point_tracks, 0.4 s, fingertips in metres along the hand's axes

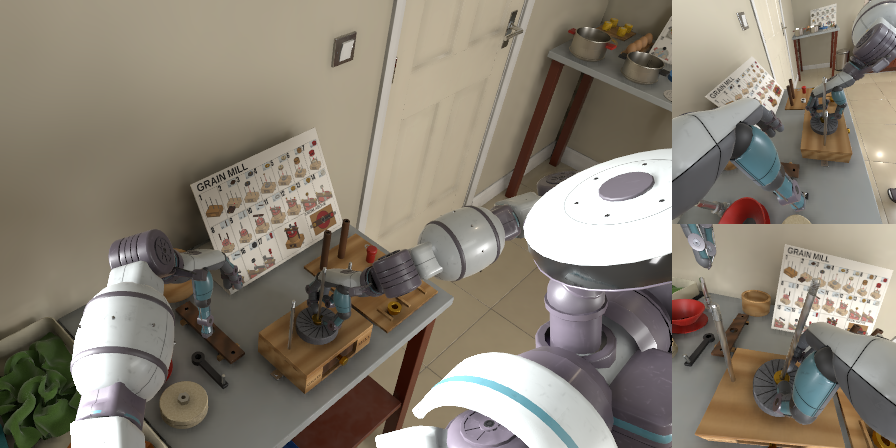R -37 215 1484, -38 81 45, -55 -58 59, 9, tips 24 36 133, 27 75 136, 9 55 84. L -232 161 1297, 20 79 58, -27 61 -74, 113, tips 21 9 153, 30 -124 154, 5 -125 155. Base. Camera 1992, 11 -75 -65
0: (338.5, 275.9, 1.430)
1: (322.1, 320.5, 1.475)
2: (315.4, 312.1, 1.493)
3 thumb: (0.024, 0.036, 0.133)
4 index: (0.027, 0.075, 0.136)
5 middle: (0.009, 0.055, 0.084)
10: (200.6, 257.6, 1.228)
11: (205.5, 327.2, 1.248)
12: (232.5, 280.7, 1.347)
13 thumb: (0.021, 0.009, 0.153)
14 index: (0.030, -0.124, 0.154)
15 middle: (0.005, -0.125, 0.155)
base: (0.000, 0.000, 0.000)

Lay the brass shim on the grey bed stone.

0: (338.4, 276.3, 1.430)
1: (322.2, 321.0, 1.475)
2: (315.2, 312.4, 1.493)
3 thumb: (0.024, 0.035, 0.134)
4 index: (0.027, 0.076, 0.136)
10: (190.5, 280.2, 1.240)
11: (195.6, 349.9, 1.257)
12: (223.8, 299.9, 1.361)
13 thumb: (0.021, 0.014, 0.152)
14 index: (0.030, -0.129, 0.153)
15 middle: (0.005, -0.131, 0.155)
